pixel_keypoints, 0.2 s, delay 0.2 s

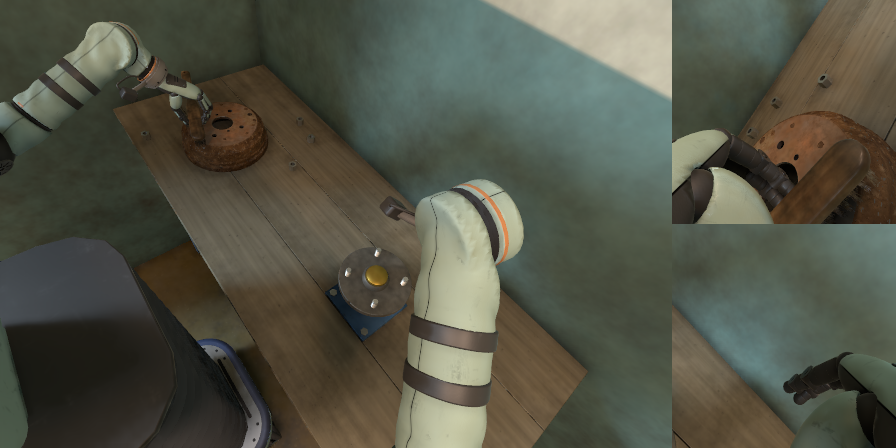R 165 51 482, -9 57 82, 78 -46 41, 81, tips 13 -10 103, 18 89 104, 3 90 105. L -333 -246 783, -9 57 82, -94 22 -26, 23, tips 11 -21 104, 15 -57 105, 4 -57 105. Base. Camera 632, 10 -57 -82

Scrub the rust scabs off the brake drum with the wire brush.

R651477502t500500500 L346255548354327544366324539t506461480i501526489m501514495 B500500500
